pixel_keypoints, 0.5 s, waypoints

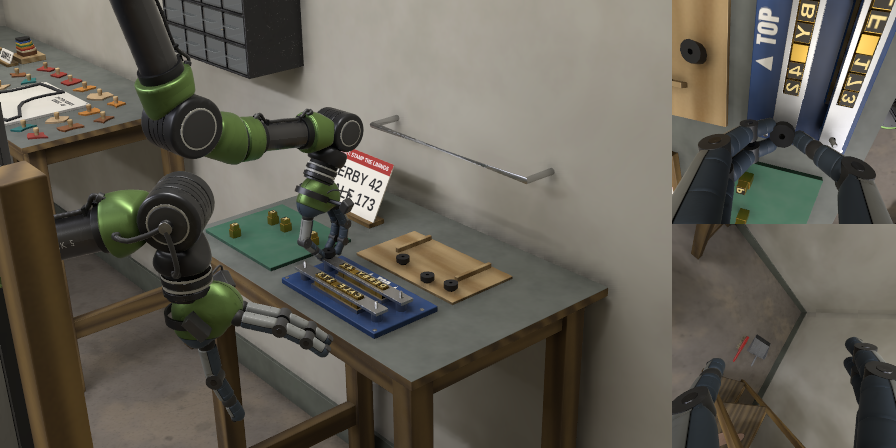R -71 181 1214, 70 68 22, 71 -61 -37, 126, tips 0 -75 146, 12 74 147, -12 74 147. L -18 49 1951, 14 87 48, -73 42 -54, 15, tips 0 17 143, 12 -17 147, -12 -14 145. Base. Camera 888, -4 -91 -41

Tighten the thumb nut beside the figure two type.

R367626500400775500483673500i500500500m500500500 L489450504488534508497539492t500481491i500521491m500513494 B500500500
